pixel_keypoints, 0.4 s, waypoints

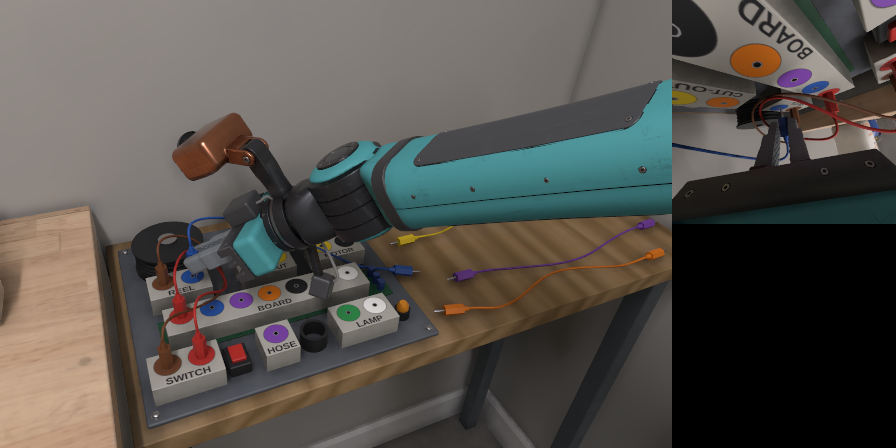R -163 41 628, -84 33 44, -20 55 -81, 13. Camera 461, 5 -82 -57

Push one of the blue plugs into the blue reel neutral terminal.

R435496508363538499356552516
